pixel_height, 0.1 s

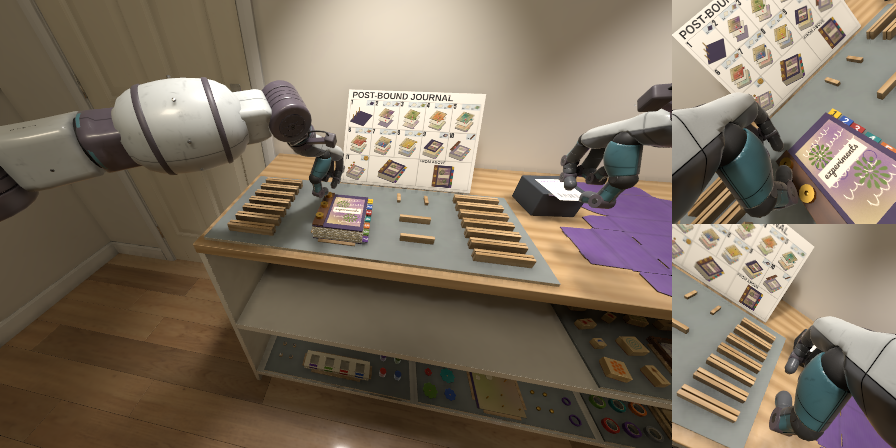R 449 241 400, 0 100 0, 19 0 98, 16, tips 24 33 133, 26 84 136, 9 54 93. L -20 340 591, 0 100 0, -48 0 -88, 12, tips 24 -35 133, 26 -81 135, 8 -54 91. Base. Camera 413, 0 61 79, 100 0 0

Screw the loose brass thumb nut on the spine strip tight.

R576195172500500500501t500500500i500500500m500500500 L327190073501456501501t501500500i500500500m500500500 B500500500
